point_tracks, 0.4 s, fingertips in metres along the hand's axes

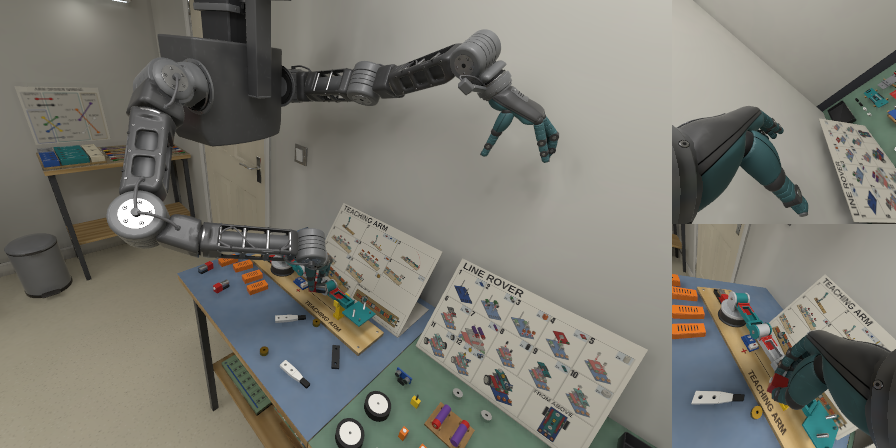R -65 176 903, -10 87 48, 27 -44 86, 15, tips 16 30 124, 25 59 126, 6 60 124, -10 43 56. L 390 -154 664, 15 79 59, -85 -19 48, 96, tips 15 12 123, 21 -106 124, 4 -106 125, -13 -107 122. Base. Camera 1591, 10 -88 -47
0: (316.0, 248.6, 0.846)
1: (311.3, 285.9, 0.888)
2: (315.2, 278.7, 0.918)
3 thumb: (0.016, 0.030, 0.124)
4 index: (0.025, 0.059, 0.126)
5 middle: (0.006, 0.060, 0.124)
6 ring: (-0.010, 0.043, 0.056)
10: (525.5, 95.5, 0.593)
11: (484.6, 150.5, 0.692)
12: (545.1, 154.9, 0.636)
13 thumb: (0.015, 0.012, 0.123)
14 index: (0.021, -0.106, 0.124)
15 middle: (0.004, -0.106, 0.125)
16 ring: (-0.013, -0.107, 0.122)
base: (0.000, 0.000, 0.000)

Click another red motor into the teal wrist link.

0: (284.0, 262.4, 0.835)
1: (283.4, 297.8, 0.885)
2: (282.5, 293.1, 0.901)
3 thumb: (0.020, 0.057, 0.114)
4 index: (0.022, 0.045, 0.121)
5 middle: (0.005, 0.049, 0.119)
10: (525.6, 95.4, 0.593)
11: (484.7, 150.5, 0.692)
12: (545.2, 154.8, 0.636)
